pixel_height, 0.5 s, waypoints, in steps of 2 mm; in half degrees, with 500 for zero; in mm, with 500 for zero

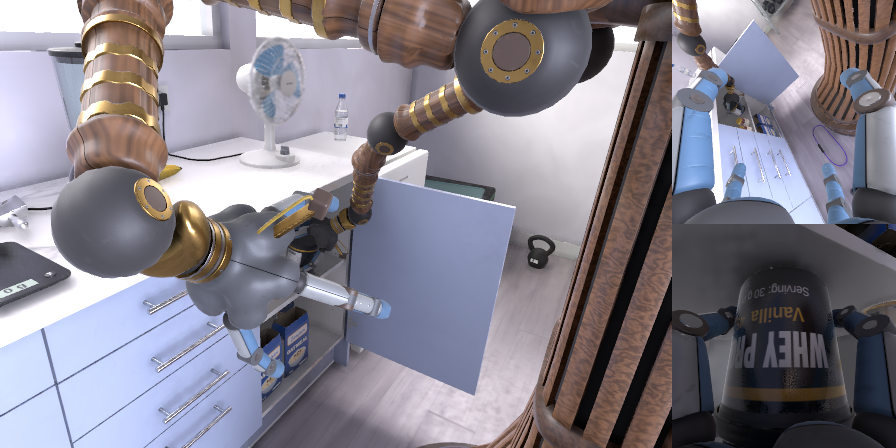R -118 723 1444, -79 59 14, -54 -58 -61, 116, tips 0 -87 178, 85 4 180, 2 49 177, -49 0 177. L -30 299 500, 45 57 69, 85 -4 -52, 195, tips 0 110 179, 110 0 179, 0 -110 179, -110 0 179. Camera 1335, 2 39 92, 100 -5 0

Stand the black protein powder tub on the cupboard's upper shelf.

R290248305501500500484t502521500i476484499m499495499r504499500 L301282518500500500500m500500500
